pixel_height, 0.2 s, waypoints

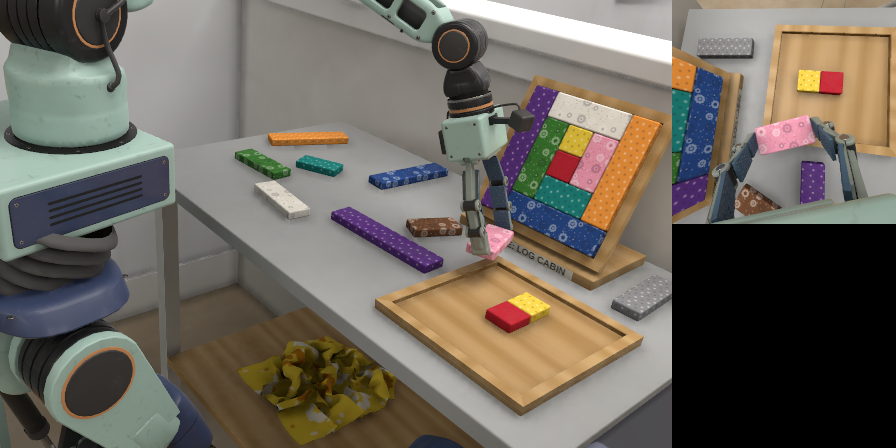R 272 444 911, 30 94 -19, -53 0 -85, 88. Base. Camera 521, 4 44 90, 100 -8 0

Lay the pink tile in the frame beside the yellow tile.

R534269076500529500493 B500501500
